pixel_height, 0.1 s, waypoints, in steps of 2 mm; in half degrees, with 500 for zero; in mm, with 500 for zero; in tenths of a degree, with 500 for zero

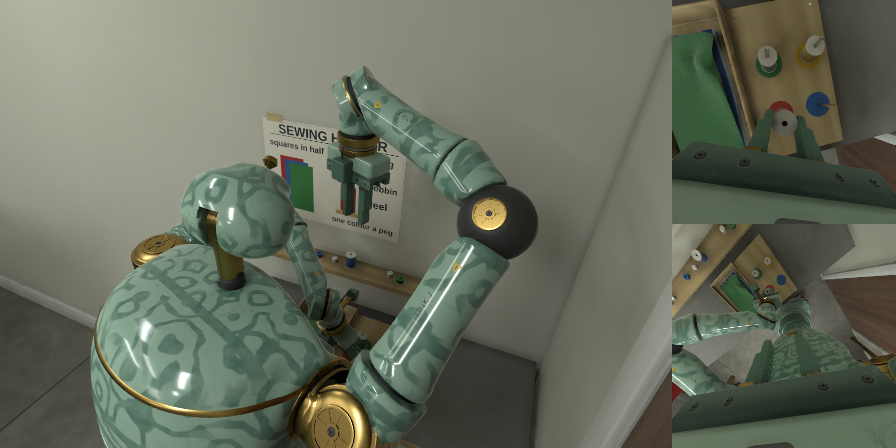R 38 395 666, 0 100 0, 63 0 -77, 30. L 33 846 748, 27 94 22, 63 0 -78, 30. Base. Camera 1749, 0 53 85, 100 -1 0

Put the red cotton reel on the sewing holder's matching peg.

R355212677500502500500 L346354440499499501496 B500500500
